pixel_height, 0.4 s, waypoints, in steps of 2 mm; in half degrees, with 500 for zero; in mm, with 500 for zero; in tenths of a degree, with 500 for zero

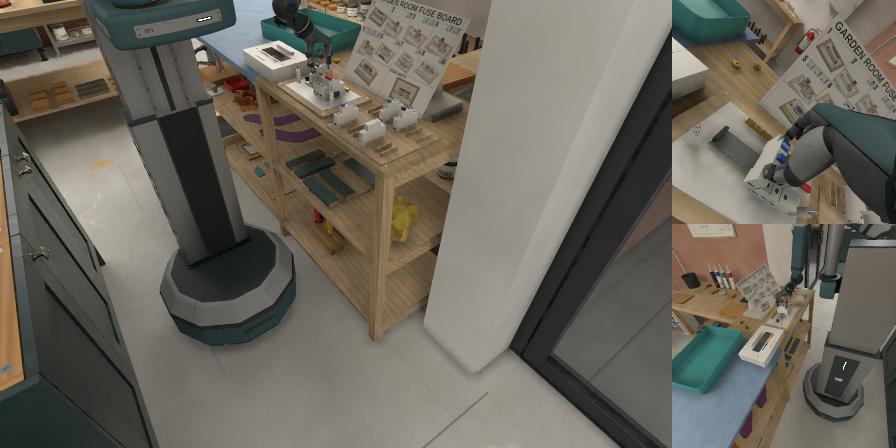R -69 527 1336, 0 100 -1, 84 1 54, 25, tips 15 19 124, 14 73 125, 7 45 63. Base. Camera 1486, -2 68 73, 100 3 0

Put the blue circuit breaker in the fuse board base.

R320073466500500500485t501517497i503485496m500500500 B500500500
